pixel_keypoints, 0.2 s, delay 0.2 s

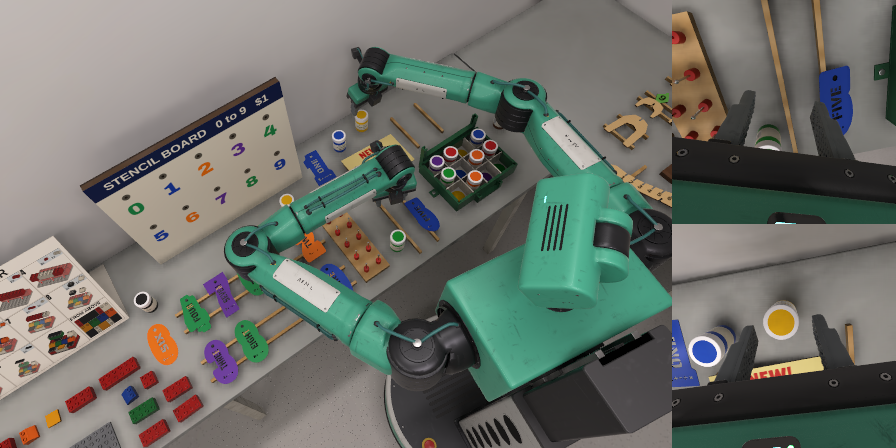R 81 -352 1419, -8 25 97, 82 -53 21, 55. L 145 -67 1267, 6 31 95, 97 -25 2, 55. Base. Camera 1221, -7 -44 -89

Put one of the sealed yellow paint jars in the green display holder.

R532291499 L520463486534482487507497483 B500500500
